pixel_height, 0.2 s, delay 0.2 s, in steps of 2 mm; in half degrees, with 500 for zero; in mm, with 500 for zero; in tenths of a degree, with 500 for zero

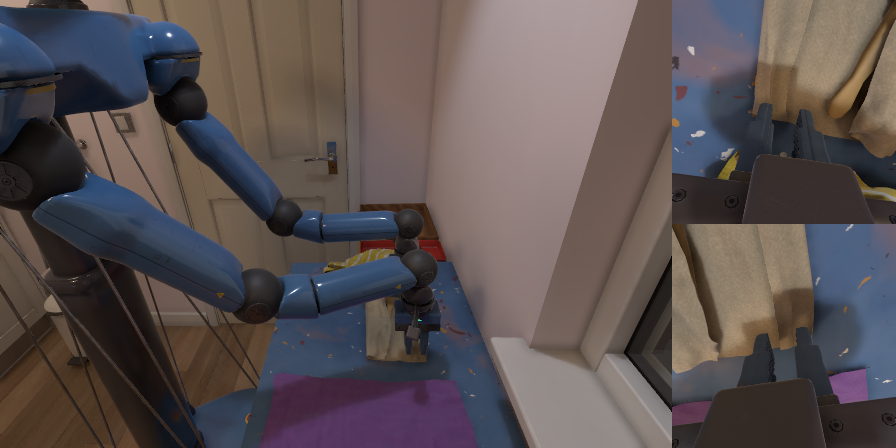R 153 649 572, 3 100 0, 100 -3 -9, 22. L 167 654 762, 4 100 0, -100 3 4, 22. Base. Camera 1504, -2 48 87, 100 5 0

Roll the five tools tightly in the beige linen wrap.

R415347426 L406293425 B500500500
